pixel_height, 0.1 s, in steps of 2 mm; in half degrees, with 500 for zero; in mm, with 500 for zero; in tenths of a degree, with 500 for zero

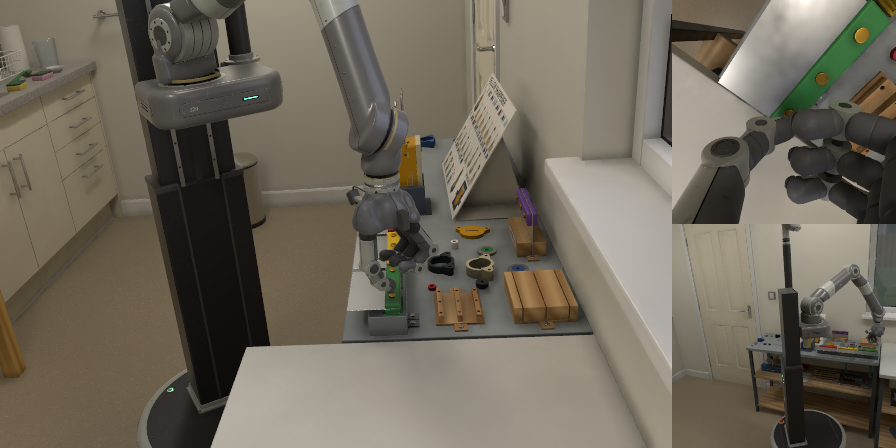R 38 589 1099, 0 100 0, 86 0 51, 0, tips 0 -1 175, 30 14 132, 0 15 132, -30 14 132. Base. Camera 1457, -4 39 92, 100 10 0

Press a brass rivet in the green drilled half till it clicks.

R388286428500500500500t500500500i500500500m500500500r500500500 B500500500
